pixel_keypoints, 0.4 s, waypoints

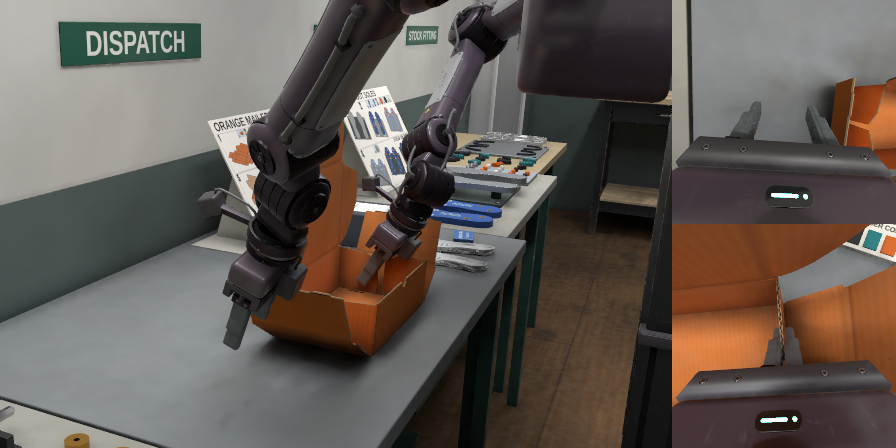R 53 93 1341, -49 77 42, 41 -22 88, 3. L -110 124 949, -30 78 55, 41 -42 81, 60. Base. Camera 477, 4 -96 -27

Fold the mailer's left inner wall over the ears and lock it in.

R565509502525587501531579504 L443532520433615518402664519 B500500500
